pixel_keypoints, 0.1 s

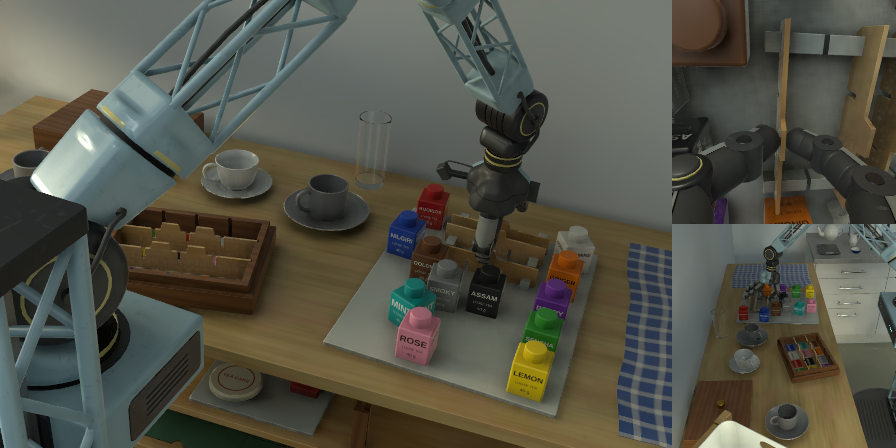R 260 40 1461, -2 78 63, 38 -57 72, 4, tips 0 -16 176, 30 121 160, 0 11 178, -30 124 157. Base. Camera 849, 7 -85 -53

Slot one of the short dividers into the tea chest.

R659450500649538501651528499t500504500i500503497m500497500r500501499 B500500500
